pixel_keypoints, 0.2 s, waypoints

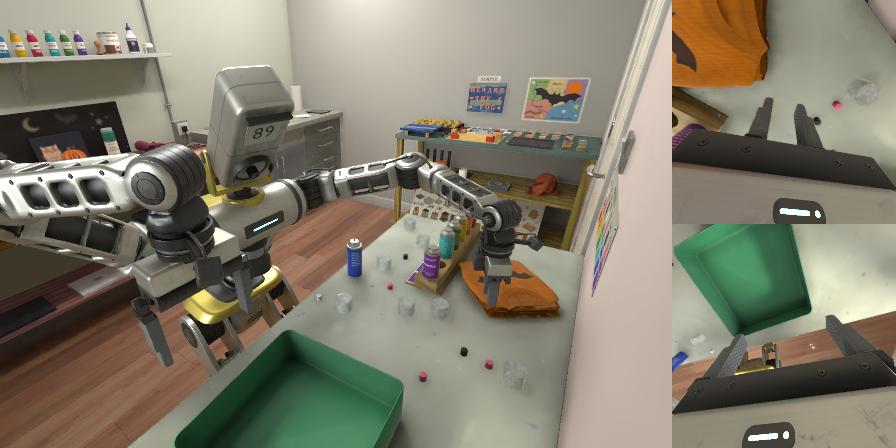R -170 137 455, 4 89 45, -64 37 -68, 110. L 365 168 808, 9 89 44, -21 45 -87, 31. Base. Camera 632, -4 -89 -45

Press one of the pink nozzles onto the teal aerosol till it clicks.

R351536500412613500325697500 L662567447655644450652622452
